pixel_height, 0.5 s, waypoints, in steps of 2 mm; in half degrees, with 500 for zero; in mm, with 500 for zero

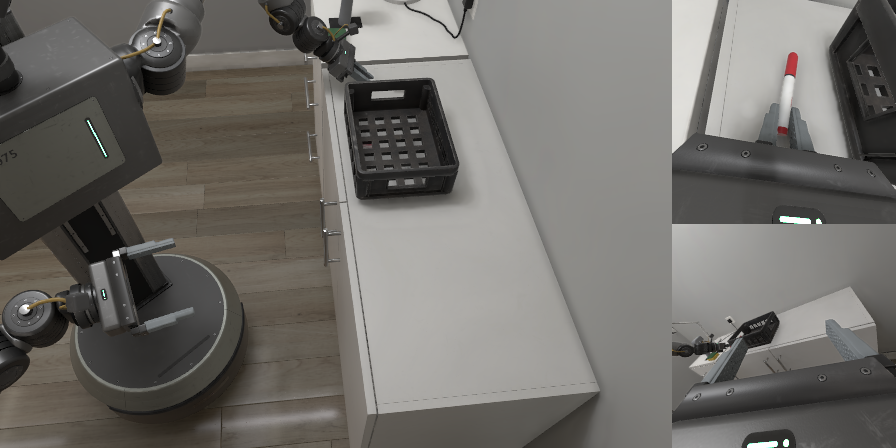R -250 738 406, 92 7 38, 35 25 -90, 110. L 99 966 1167, 77 64 -8, -10 0 -99, 15. Camera 1793, 1 82 57, 100 -1 0

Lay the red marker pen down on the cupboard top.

R176277528500500500500 L367082408500499500534
